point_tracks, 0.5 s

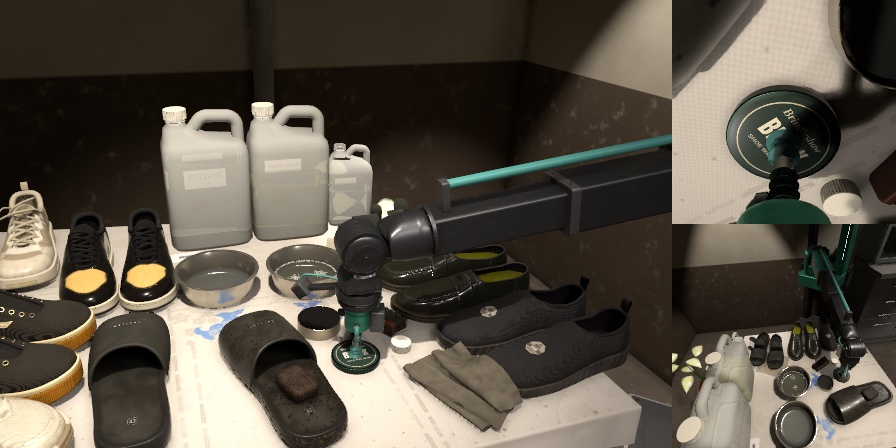R 32 207 899, -2 91 42, 7 -42 91, 0. Camera 573, 2 -91 -42
0: (357.5, 288.4, 0.849)
1: (354.7, 357.2, 0.890)
2: (355.2, 349.3, 0.908)

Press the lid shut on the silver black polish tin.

0: (349.4, 246.7, 0.841)
1: (347.0, 318.1, 0.882)
2: (347.6, 311.0, 0.900)
